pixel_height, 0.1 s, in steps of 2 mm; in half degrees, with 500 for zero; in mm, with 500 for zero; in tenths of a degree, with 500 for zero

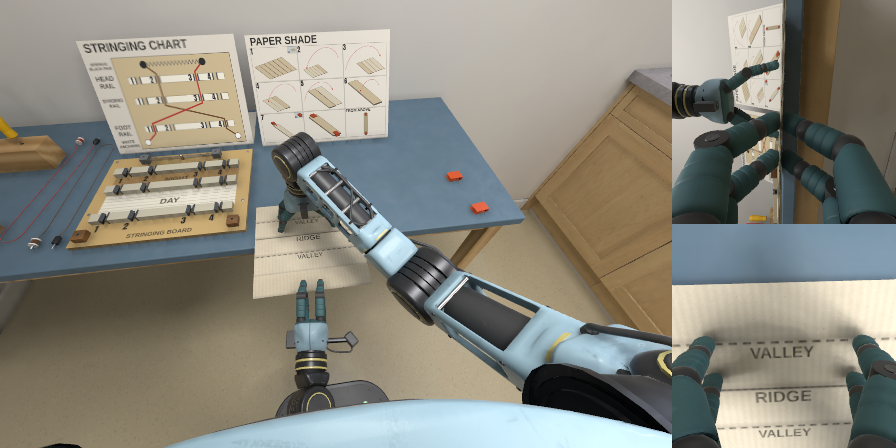R -73 524 396, -1 99 12, 99 0 13, 112, tips 19 -66 131, 19 66 131, -19 66 131, -19 -66 131. L -52 548 226, -4 0 100, 0 100 0, 0, tips 19 4 129, 19 -9 130, -19 -10 129, -19 3 128. Base. Camera 1406, 0 81 59, 100 0 0

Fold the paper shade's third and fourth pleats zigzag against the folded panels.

R305219438500499500500t500500500i500500500m500500501r500500501 L311286429t500489494i500521488m500516492r500484491 B500500500
